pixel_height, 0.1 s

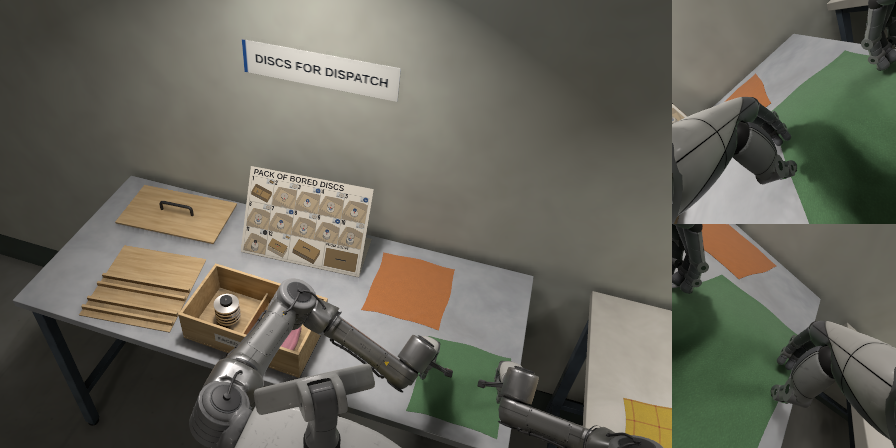R 488 1510 952, -1 100 0, 27 0 96, 34, tips 14 26 134, 25 76 135, 7 76 135, -11 75 132. L 290 1508 1023, -1 100 0, -39 -1 -92, 33, tips 15 -26 134, 25 -75 135, 6 -76 135, -11 -76 132. Base. Camera 1539, 1 68 73, 100 -2 0

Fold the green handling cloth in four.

R499391028500500500501t500500500i500499500m500499500 L425369027500500500500t500499500i500500500 B500500500
